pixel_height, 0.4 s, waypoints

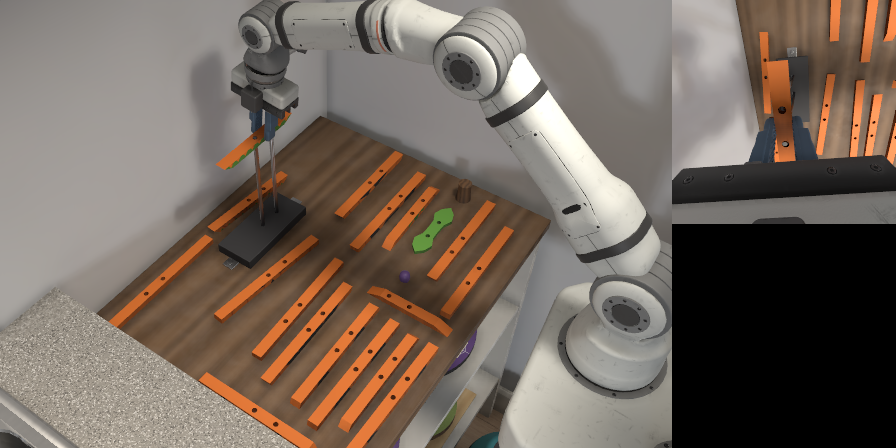R -127 916 1092, -9 99 7, 81 12 -57, 19. Base. Camera 1168, 0 73 68, 100 0 0

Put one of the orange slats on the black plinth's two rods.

R262131245496499495490 B500500500
